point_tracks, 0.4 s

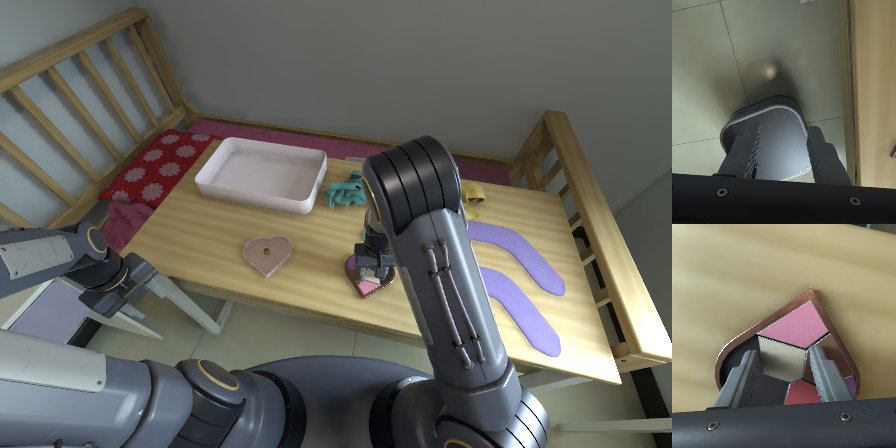R 103 146 792, -1 68 73, -100 2 -4, 47. L -408 172 605, 0 60 80, 49 -70 53, 43. Base. Camera 748, 0 -60 -80
0: (376.2, 248.3, 0.704)
1: (382.9, 273.9, 0.793)
2: (359.5, 274.6, 0.790)
10: (112.0, 277.3, 0.510)
11: (159.1, 290.3, 0.622)
12: (134.8, 314.7, 0.589)
base: (0.000, 0.000, 0.000)

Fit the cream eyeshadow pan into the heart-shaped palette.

0: (377.2, 239.3, 0.693)
1: (383.8, 266.7, 0.781)
2: (359.9, 265.6, 0.782)
10: (112.0, 277.4, 0.510)
11: (159.1, 290.3, 0.622)
12: (134.7, 314.7, 0.589)
